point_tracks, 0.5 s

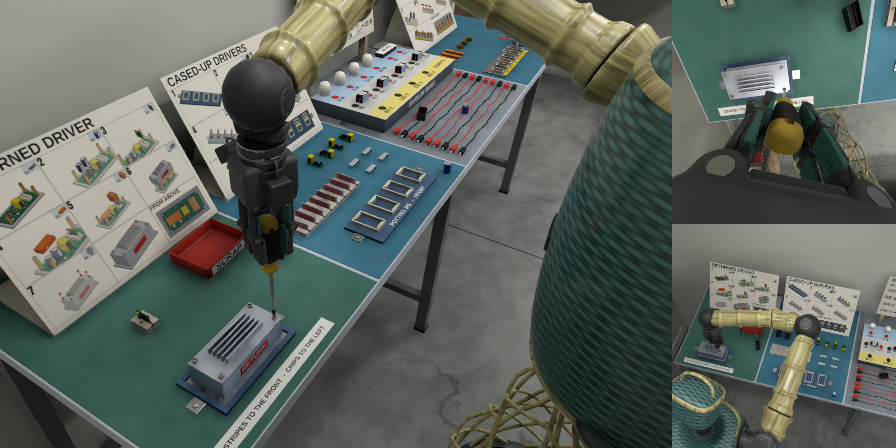R -100 25 773, -3 78 62, 82 -33 46, 31. Base. Camera 726, 3 -78 -62
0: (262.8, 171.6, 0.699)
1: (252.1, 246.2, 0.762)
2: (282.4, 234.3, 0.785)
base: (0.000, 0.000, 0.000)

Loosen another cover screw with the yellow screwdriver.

0: (261.5, 170.9, 0.698)
1: (253.7, 234.9, 0.780)
2: (280.0, 244.1, 0.766)
